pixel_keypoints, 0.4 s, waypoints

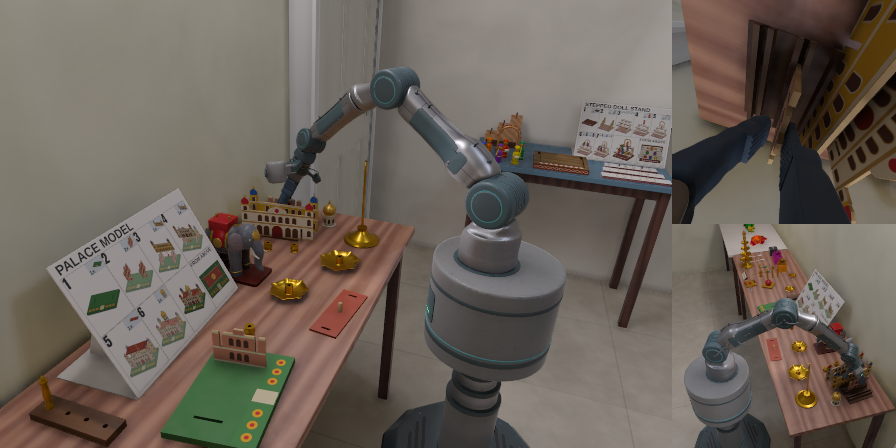R -184 -79 1775, -42 77 48, -26 40 -88, 18. Base. Camera 778, 3 -90 -43

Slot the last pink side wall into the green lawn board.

R460423500447464496446467504 B500500500
